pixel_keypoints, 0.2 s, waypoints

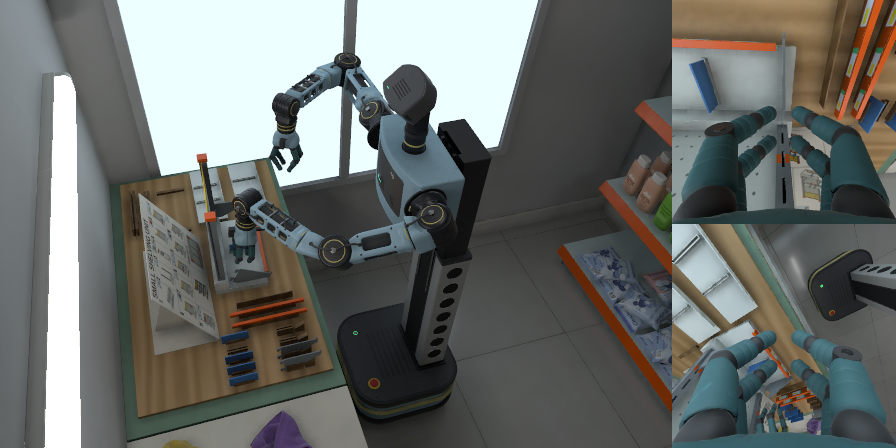R -166 -198 2047, -5 77 63, 97 18 -15, 14, tips 18 -15 131, 19 15 131, -19 16 131, -19 -16 131. L -289 99 1896, -17 73 67, 27 68 -68, 15, tips 19 16 131, 19 -16 131, -19 -16 131, -19 16 131. Base. Camera 1611, 2 -68 -73

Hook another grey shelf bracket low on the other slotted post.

R450364500444409500456412499t500500499i500500500m500500500r500500500 L409496493407547491405531495t500500500i500500500m500500500r500501500 B500500500
